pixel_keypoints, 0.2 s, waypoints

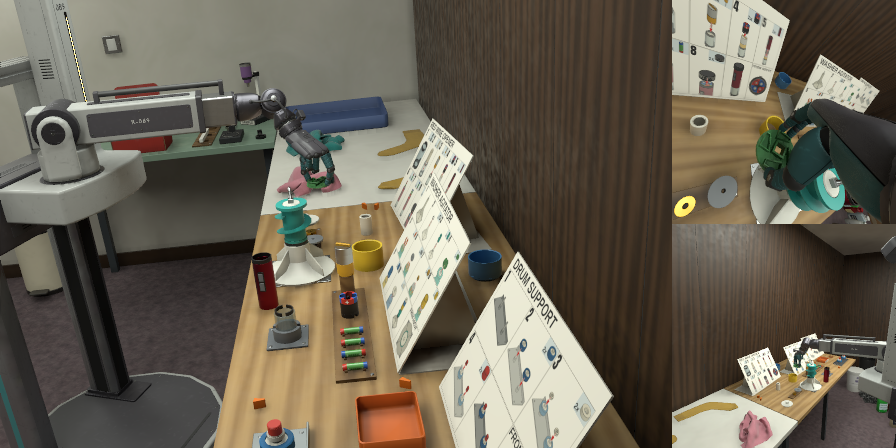R -46 -122 1888, 11 92 38, 79 15 -59, 57, tips 15 11 122, 24 83 123, 6 83 123, -8 29 63, -17 31 56. Base. Camera 1555, -10 -92 -37

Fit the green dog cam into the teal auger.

R463356475463420476475427474t500509499i500495500m500493499r499500499l501500501
